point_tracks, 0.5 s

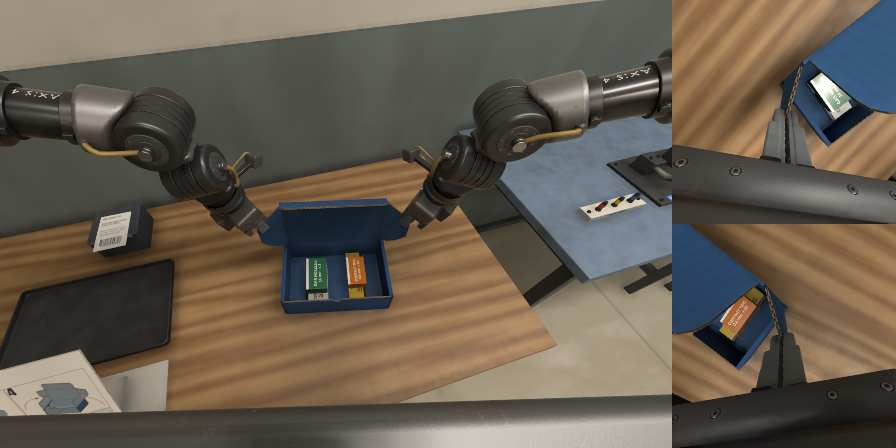R 154 -10 623, -25 40 88, 60 -65 47, 2. L -160 4 612, 23 38 89, 69 59 -43, 2. Base. Head -2 53. Camera 695, 0 -60 -80
0: (437.1, 190.5, 0.517)
1: (403.4, 221.7, 0.618)
2: (408.3, 215.2, 0.628)
10: (228.6, 198.9, 0.505)
11: (263.0, 227.8, 0.608)
12: (257.1, 221.7, 0.617)
base: (0.000, 0.000, 0.000)
head: (-0.028, 0.933)

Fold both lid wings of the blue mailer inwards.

0: (412.5, 206.2, 0.497)
1: (388.8, 226.9, 0.610)
2: (397.7, 224.9, 0.613)
10: (256.4, 212.8, 0.489)
11: (278.8, 232.2, 0.603)
12: (269.3, 230.9, 0.604)
